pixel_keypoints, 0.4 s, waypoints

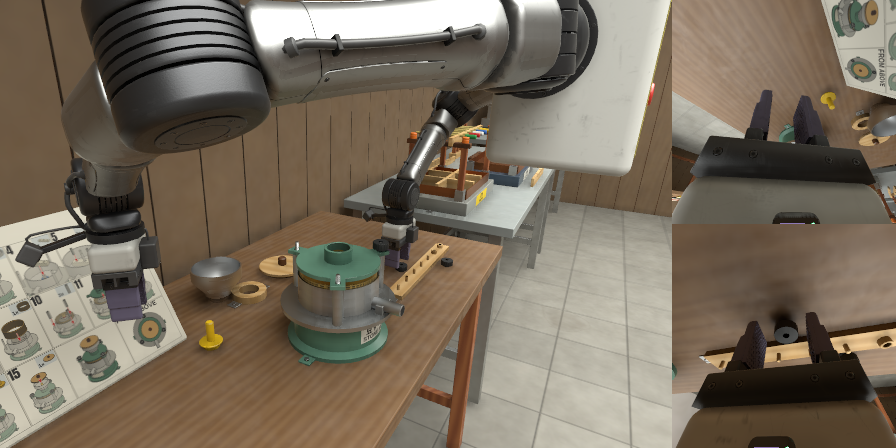R 159 89 1156, -1 94 34, 54 -28 79, 51. L -289 112 620, -1 94 34, -24 -33 91, 30. Base. Camera 505, 1 -94 -34

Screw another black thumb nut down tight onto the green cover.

R562493505557561518562555491 L280498500 B500500500
